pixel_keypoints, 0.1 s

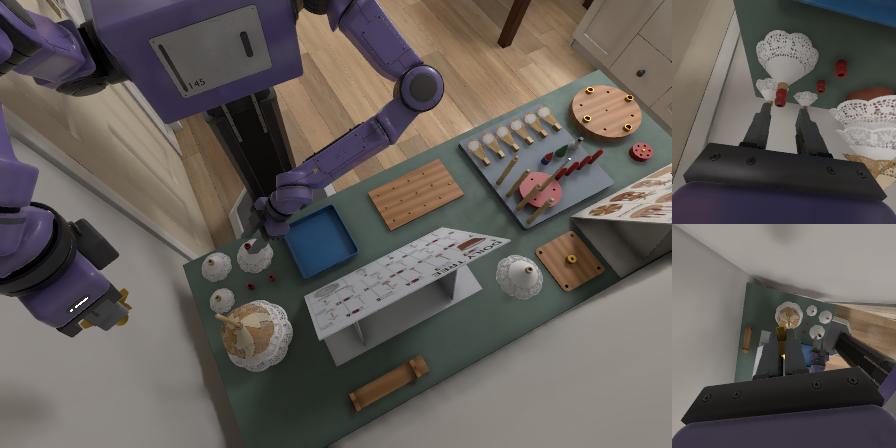R -245 91 395, -7 52 85, -77 -57 28, 10. L -213 45 937, -58 59 56, 46 81 -37, 36. Camera 973, -6 -39 -92

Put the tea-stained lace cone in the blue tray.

R201552500275635503265617496 L438482441422547440410521440
